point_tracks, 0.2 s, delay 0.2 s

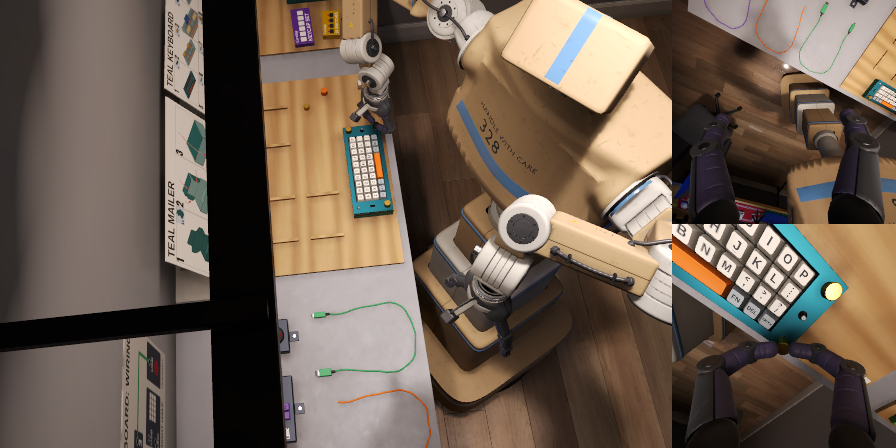R 105 -260 1860, 5 41 91, -69 -65 33, 10, tips 0 -14 129, 0 12 130. L 240 156 1198, 4 42 91, -56 -74 37, 126, tips 0 75 146, 0 -74 147. Base. Camera 1633, -3 -42 -91
0: (374.9, 98.6, 1.751)
1: (378.7, 128.1, 1.855)
2: (370.6, 121.2, 1.865)
3: (0.000, -0.014, 0.129)
4: (0.000, 0.012, 0.130)
10: (487.9, 291.3, 1.089)
11: (450.0, 281.3, 1.225)
12: (504.3, 349.5, 1.171)
13: (0.000, 0.075, 0.146)
14: (0.000, -0.074, 0.147)
base: (0.000, 0.000, 0.000)

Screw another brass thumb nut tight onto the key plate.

0: (375.9, 94.8, 1.739)
1: (378.2, 123.6, 1.844)
2: (372.9, 119.0, 1.851)
3: (0.000, -0.006, 0.125)
4: (0.000, -0.001, 0.123)
10: (488.1, 291.2, 1.089)
11: (450.1, 281.2, 1.225)
12: (504.4, 349.4, 1.171)
